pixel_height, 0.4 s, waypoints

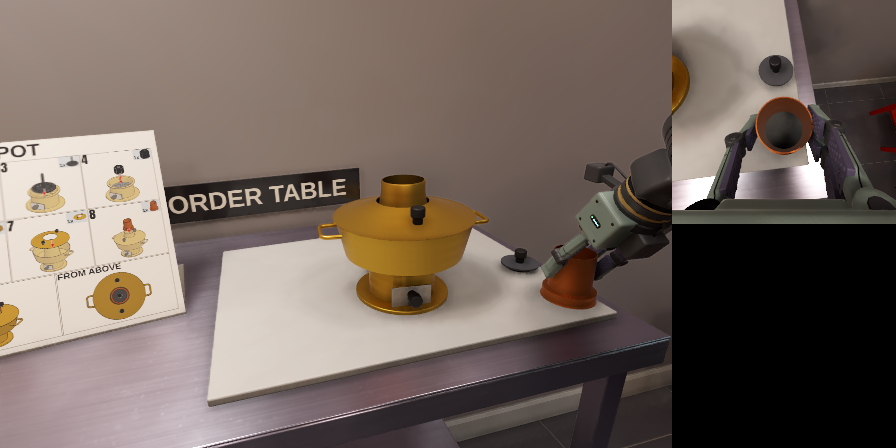R 342 267 505, -7 81 58, 99 -1 12, 57. Camera 333, -2 34 94, 100 5 0

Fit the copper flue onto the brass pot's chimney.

R573259075500500500490
